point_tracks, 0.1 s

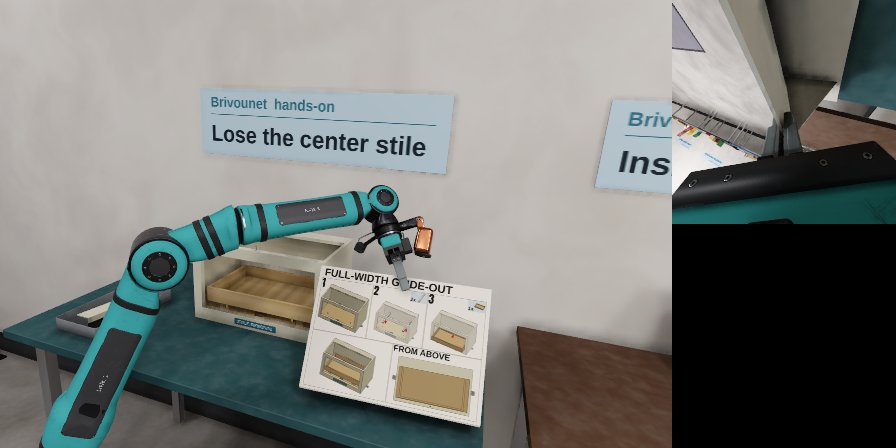R 170 153 1030, 25 91 -33, 21 28 94, 3. Base. Camera 687, 4 -97 -26
0: (389.7, 240.0, 1.070)
1: (403.6, 284.4, 1.020)
2: (404.1, 285.7, 1.041)
base: (0.000, 0.000, 0.000)

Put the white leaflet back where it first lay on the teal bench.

0: (387.3, 244.4, 1.094)
1: (399.1, 288.1, 1.042)
2: (400.1, 289.4, 1.061)
